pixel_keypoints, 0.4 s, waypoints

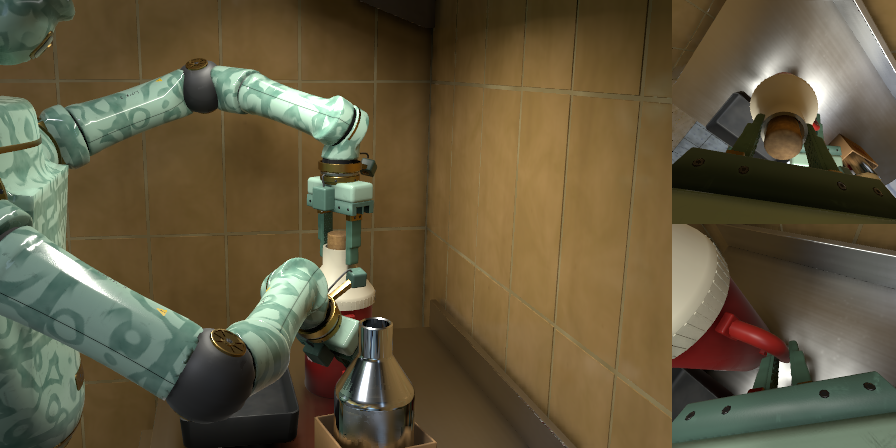R 33 220 1140, 43 62 66, 75 15 -64, 15. L 5 48 1198, -1 98 22, 66 17 -73, 53. Base. Camera 534, 1 -98 -21

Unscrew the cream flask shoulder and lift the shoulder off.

R485649501514708497524712505 L504434500524547501483535499 B500500500
